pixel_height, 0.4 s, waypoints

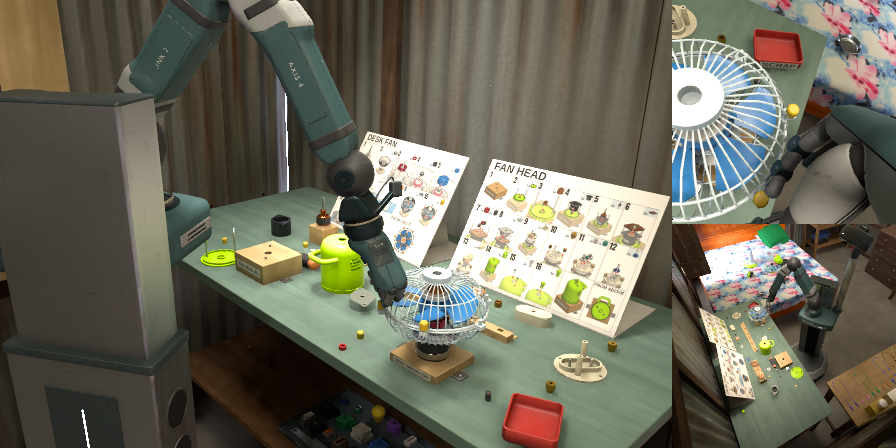R 82 470 935, -1 87 50, 44 45 -78, 21, tips 20 3 124, 20 39 115, 5 40 64. Base. Camera 615, 0 33 94, 100 0 0

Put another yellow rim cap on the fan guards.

R364258190492452502497t499503500i500501500m500500500 B500500500
